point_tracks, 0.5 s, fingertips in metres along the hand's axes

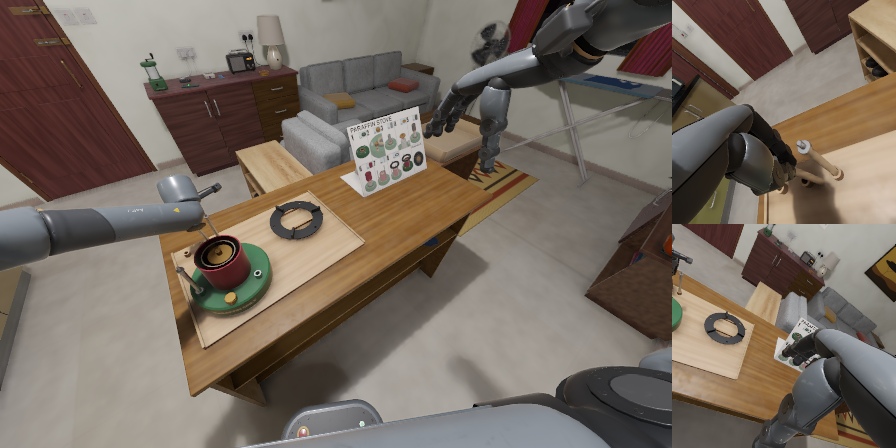R 195 -126 357, 0 68 73, -36 -68 63, 96, tips 17 -13 122, 29 106 123, 6 107 125, -18 107 121. L -454 2 733, 0 69 73, 81 43 -40, 0, tips 17 -39 123, 24 -48 123, 6 -58 124, -13 -40 62. Camera 660, 0 -68 -73
0: (497.6, 50.2, 0.269)
1: (486.3, 162.7, 0.320)
2: (433.9, 128.9, 0.394)
3 thumb: (0.017, -0.013, 0.122)
4 index: (0.029, 0.106, 0.123)
5 middle: (0.006, 0.107, 0.125)
6 ring: (-0.018, 0.107, 0.121)
10: (177.6, 195.0, 0.646)
11: (197.9, 224.9, 0.729)
12: (194.5, 222.3, 0.737)
13 thumb: (0.017, -0.039, 0.123)
14 index: (0.024, -0.048, 0.123)
15 middle: (0.006, -0.058, 0.124)
16 ring: (-0.013, -0.040, 0.062)

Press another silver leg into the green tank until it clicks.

0: (497.5, 50.2, 0.269)
1: (486.2, 162.7, 0.320)
2: (433.9, 128.9, 0.394)
10: (174.5, 183.0, 0.606)
11: (195.6, 216.3, 0.689)
12: (191.7, 213.8, 0.696)
13 thumb: (0.020, -0.061, 0.113)
14 index: (0.023, -0.039, 0.119)
15 middle: (0.006, -0.044, 0.117)
16 ring: (-0.013, -0.041, 0.059)
